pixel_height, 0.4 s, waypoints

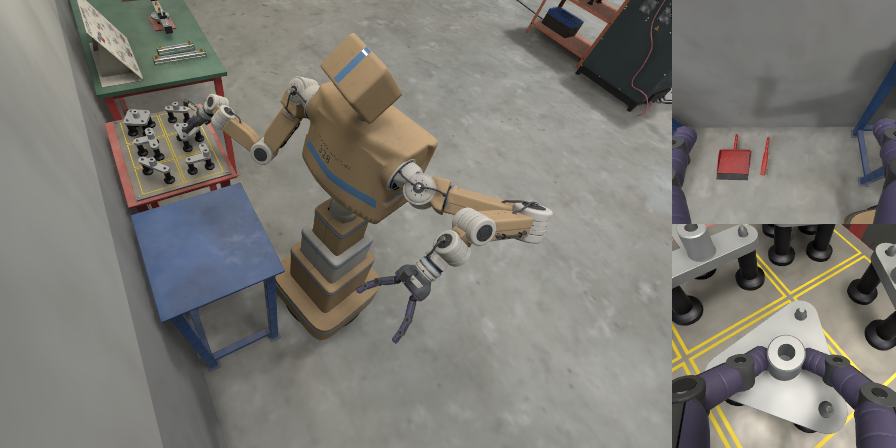R -526 1074 1195, -70 70 13, 16 -3 99, 18, tips 0 -17 145, 0 18 146. L 207 802 298, -63 63 -46, -54 7 84, 126, tips 0 75 146, 0 -74 147. Base. Camera 1171, 10 82 56, 99 -12 0

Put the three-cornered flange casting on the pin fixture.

R185126098499500499502t500498500i500502500 L378311368 B500500500
